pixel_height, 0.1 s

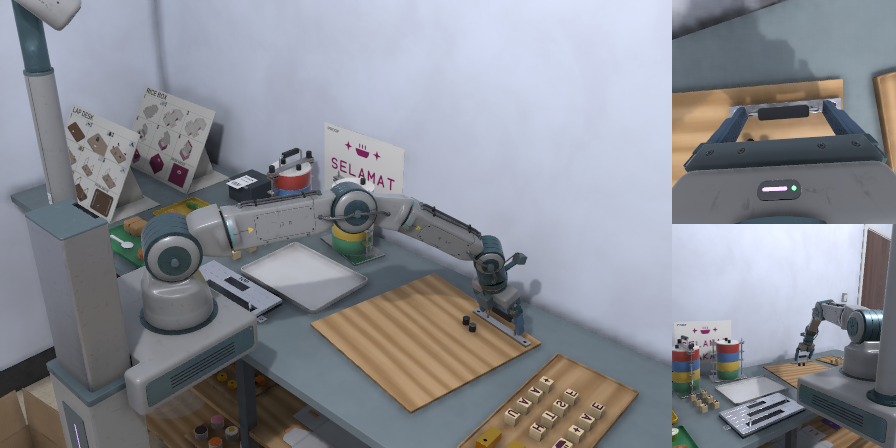R 418 1047 1464, 29 94 20, 58 0 -81, 110. Base. Camera 1091, 0 47 88, 100 -1 0

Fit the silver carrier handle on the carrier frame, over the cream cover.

R500317044500500500460 B500500500
